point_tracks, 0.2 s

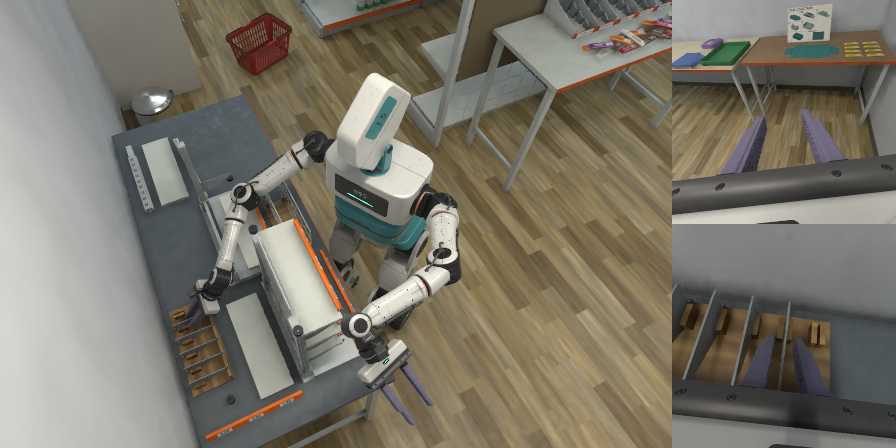R -530 350 1751, -55 65 52, -42 -76 49, 29. L 201 452 1166, 60 80 4, -74 57 -36, 54. Base. Camera 1709, -1 -54 -84
0: (203.1, 300.5, 1.688)
1: (191.5, 324.9, 1.739)
2: (187.8, 313.4, 1.764)
10: (388.8, 370.0, 1.161)
11: (407.6, 420.0, 1.152)
12: (428.3, 398.5, 1.179)
base: (0.000, 0.000, 0.000)

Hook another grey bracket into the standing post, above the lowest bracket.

0: (203.1, 300.5, 1.688)
1: (190.4, 321.5, 1.746)
2: (188.8, 316.7, 1.756)
10: (388.8, 369.9, 1.162)
11: (407.5, 420.0, 1.153)
12: (428.3, 398.6, 1.179)
